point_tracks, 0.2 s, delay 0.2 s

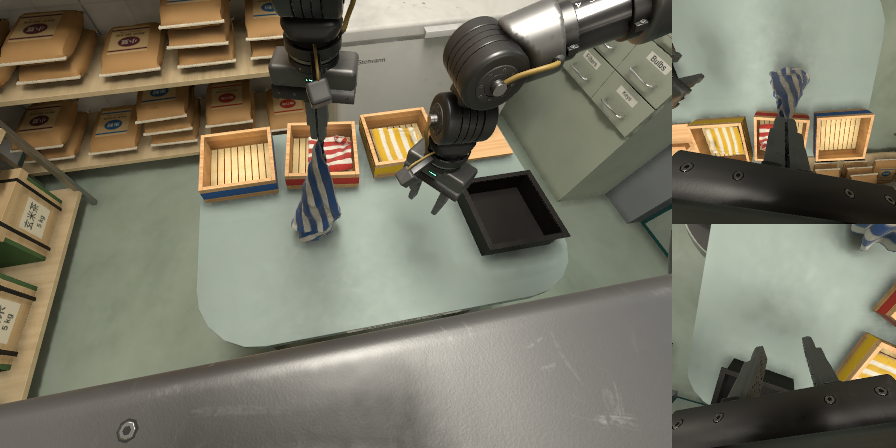R 179 -48 620, 0 50 87, -73 -59 34, 45. L -28 -151 497, 0 49 87, -99 -11 6, 2. Camera 687, 0 -49 -87
0: (442.0, 158.6, 0.516)
1: (437.8, 208.5, 0.609)
2: (411.1, 190.3, 0.631)
10: (313.0, 57.6, 0.392)
11: (310.9, 128.5, 0.497)
12: (324.2, 129.7, 0.496)

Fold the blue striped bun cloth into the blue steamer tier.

0: (441.5, 161.5, 0.521)
1: (437.9, 210.2, 0.614)
2: (410.5, 193.0, 0.635)
10: (317.1, 57.0, 0.394)
11: (314.8, 127.0, 0.500)
12: (326.5, 129.8, 0.497)
